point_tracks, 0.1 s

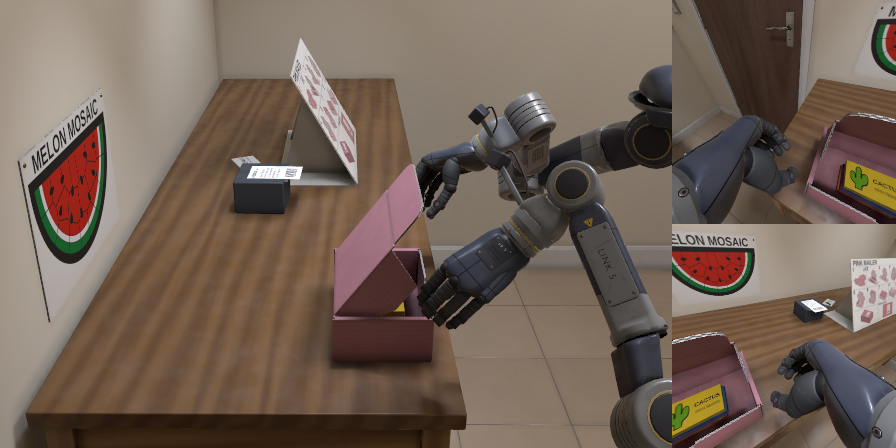R 154 -30 1349, -41 91 4, -68 -33 66, 27, tips 15 26 124, 21 68 126, 4 68 126, -12 68 121, -28 70 109. L 143 104 1068, -37 60 71, 72 -29 63, 26, tips 15 -27 124, 21 -68 125, 4 -68 125, -13 -68 122, -27 -70 109. Base. Camera 1464, -1 -91 -42
0: (450.3, 143.8, 1.344)
1: (432.0, 210.3, 1.333)
2: (412.1, 201.8, 1.364)
3: (0.015, 0.026, 0.124)
4: (0.021, 0.068, 0.126)
5: (0.004, 0.068, 0.126)
6: (-0.012, 0.068, 0.121)
7: (-0.028, 0.070, 0.109)
10: (481.0, 247.6, 0.983)
11: (447.6, 291.3, 1.082)
12: (426.7, 303.0, 1.053)
13: (0.015, -0.027, 0.124)
14: (0.021, -0.068, 0.125)
15: (0.004, -0.068, 0.125)
16: (-0.013, -0.068, 0.122)
17: (-0.027, -0.070, 0.109)
base: (0.000, 0.000, 0.000)

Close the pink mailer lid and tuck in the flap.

0: (450.8, 133.0, 1.333)
1: (434.2, 201.2, 1.335)
2: (412.5, 191.2, 1.362)
3: (0.015, 0.025, 0.124)
4: (0.021, 0.069, 0.126)
6: (-0.012, 0.069, 0.122)
7: (-0.028, 0.071, 0.109)
10: (462.3, 247.2, 0.963)
11: (438.0, 293.5, 1.063)
12: (415.2, 302.8, 1.041)
13: (0.015, -0.032, 0.123)
14: (0.021, -0.066, 0.125)
15: (0.004, -0.067, 0.125)
16: (-0.013, -0.067, 0.122)
17: (-0.027, -0.069, 0.109)
